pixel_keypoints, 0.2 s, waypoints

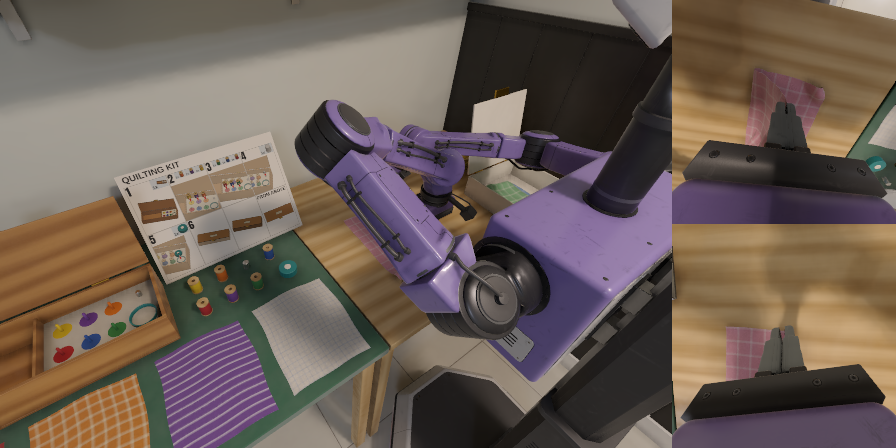R 145 -120 1059, -31 48 82, 73 -44 53, 6. L 233 32 859, 2 74 67, -84 37 -38, 2. Base. Camera 717, -2 -74 -67

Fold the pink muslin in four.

R555413503537451501540448497 L588472496577529495585522498 B500500500
